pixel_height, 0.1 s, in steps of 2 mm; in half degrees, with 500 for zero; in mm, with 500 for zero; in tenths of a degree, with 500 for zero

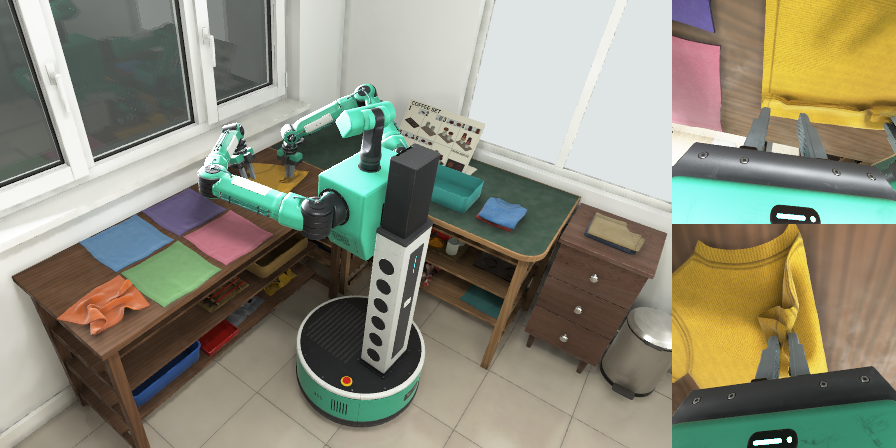R -157 1165 1945, -1 100 0, 86 1 -51, 13. L -314 1090 1770, 30 94 -17, 49 0 87, 35. Base. Camera 1963, 3 60 80, 100 -5 0

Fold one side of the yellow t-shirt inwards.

R289174399500500500494 L249178436 B500500500
